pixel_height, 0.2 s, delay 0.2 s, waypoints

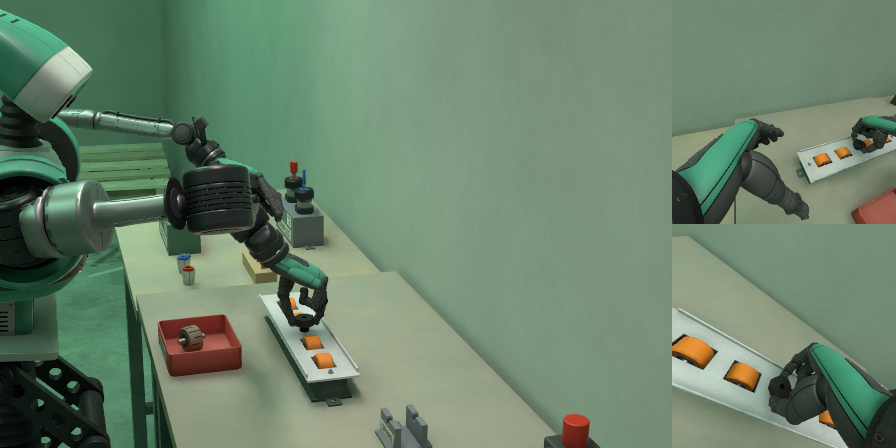R -53 723 1756, 0 100 0, 98 0 17, 16, tips 18 25 124, 16 67 125, 7 45 62, -10 42 56, -22 42 51. L -170 604 2014, 17 77 -62, -97 2 -24, 96, tips 15 12 123, 21 -105 124, 4 -106 126, -13 -107 122, -27 -101 104. Base. Camera 796, 0 30 96, 100 -1 0

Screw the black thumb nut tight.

R304317074499604500485t499520494i502480493m500499501r500500500l500500500 L249213192t500500500i500500500m500500500r500500500l500497499 B500500500
